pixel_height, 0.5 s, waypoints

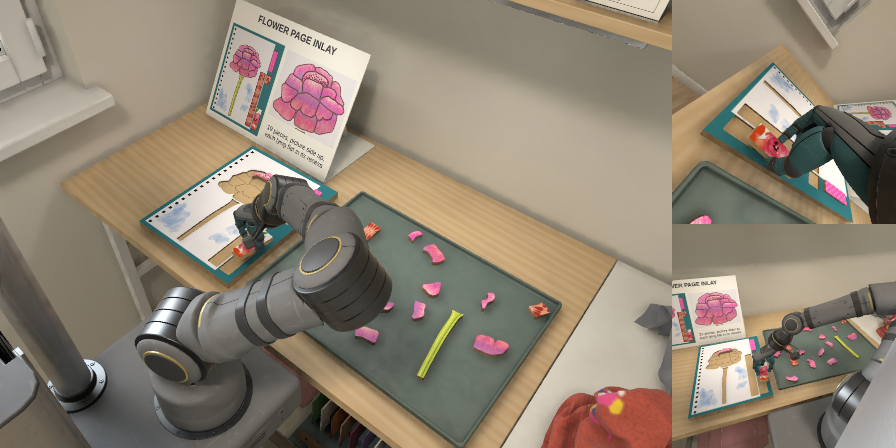R -154 790 736, -1 100 2, -67 -2 74, 15, tips 13 20 104, 13 57 106, 6 37 59. Base. Camera 845, 1 71 71, 100 -1 0

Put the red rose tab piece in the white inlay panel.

R235249046500482501485t500504499i499498500m500500500 B500500500
